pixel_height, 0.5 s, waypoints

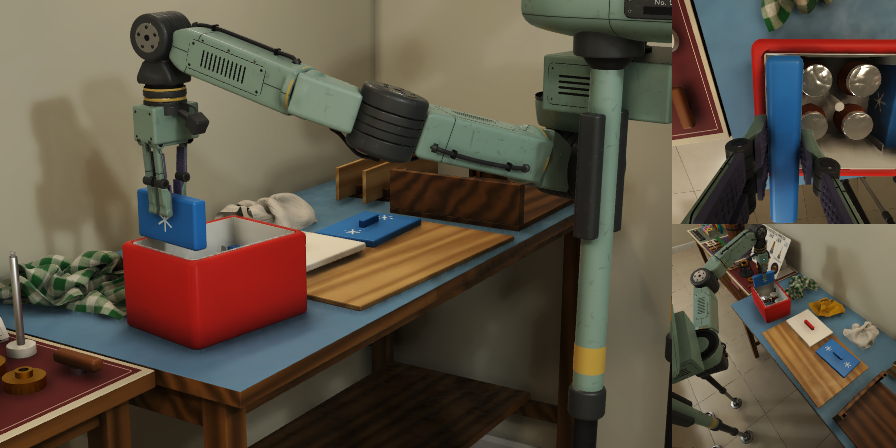R -254 388 1632, 0 100 0, 69 0 72, 24. Base. Camera 596, 0 25 97, 100 2 0

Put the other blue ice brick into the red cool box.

R171231160501500500494 B500500500
